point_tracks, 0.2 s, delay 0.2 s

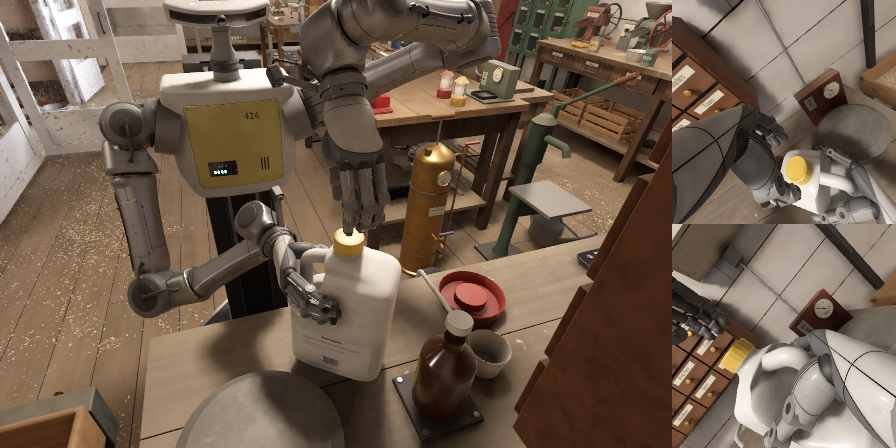R 13 90 626, 96 21 -19, -28 56 -78, 104, tips 8 -14 131, 25 120 131, 6 115 135, -12 115 130. L 12 -24 545, -1 81 58, -31 -56 77, 69, tips 12 -9 134, 25 -94 136, 6 -94 135, -11 -94 131. Camera 1516, 1 -81 -58
0: (275.1, 261.1, 0.648)
1: (351.8, 254.5, 0.674)
2: (332.2, 305.1, 0.577)
3: (0.008, -0.014, 0.131)
4: (0.025, 0.120, 0.131)
5: (0.006, 0.115, 0.135)
6: (-0.012, 0.115, 0.130)
10: (346.1, 126.0, 0.475)
11: (334.0, 191.0, 0.579)
12: (354.2, 223.8, 0.510)
13: (0.012, -0.009, 0.134)
14: (0.025, -0.094, 0.136)
15: (0.006, -0.094, 0.135)
16: (-0.011, -0.094, 0.131)

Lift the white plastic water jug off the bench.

0: (274.6, 254.8, 0.641)
1: (352.0, 248.9, 0.665)
2: (332.7, 297.7, 0.571)
3: (0.002, 0.020, 0.133)
4: (0.024, 0.086, 0.138)
5: (0.006, 0.092, 0.135)
6: (-0.011, 0.102, 0.133)
10: (346.0, 125.9, 0.475)
11: (333.9, 191.0, 0.579)
12: (354.2, 223.7, 0.510)
13: (0.012, -0.008, 0.134)
15: (0.006, -0.093, 0.135)
16: (-0.011, -0.095, 0.131)
